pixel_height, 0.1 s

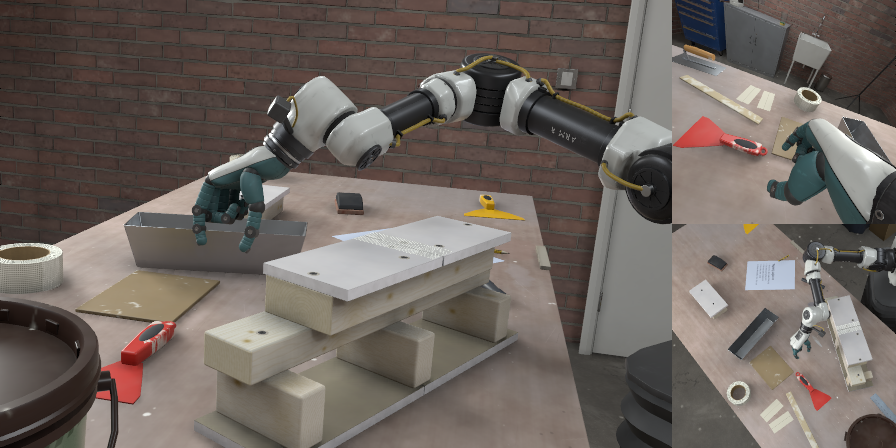R -136 281 1004, -10 95 -29, -95 0 32, 32, tips 15 15 125, 15 79 126, 6 44 75, -10 40 66, -21 39 60. Camera 416, 2 24 97, 100 -6 0

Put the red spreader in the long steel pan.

R223239133500500500501t500500500i500500500m500500500r500500501l501500499
